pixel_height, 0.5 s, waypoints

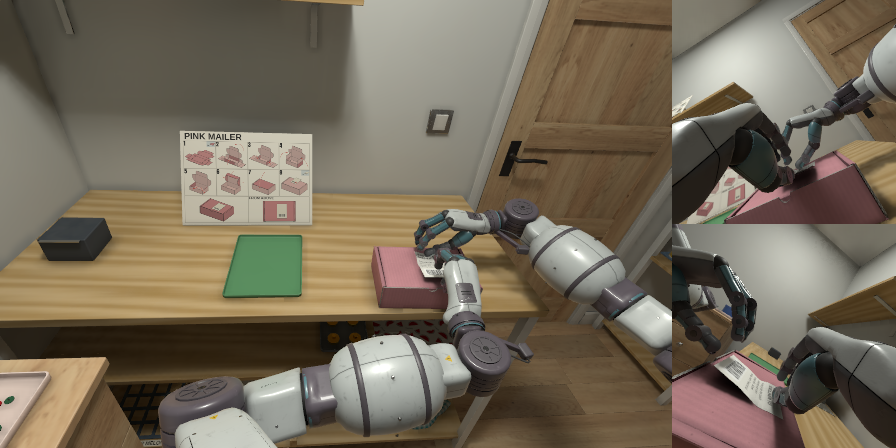R 276 546 712, -68 74 -2, -74 -68 -3, 12, tips 26 43 153, 30 75 154, 6 75 155. L 291 526 585, 2 55 83, 8 83 -55, 19, tips 21 -37 154, 30 -77 154, 5 -77 154. Base. Camera 649, 3 56 83, 100 -6 0

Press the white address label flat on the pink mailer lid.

R424249091500500499531t489469502i500499500m500500500 L453278141500500500499t500499500i500500500m500501500 B500500500
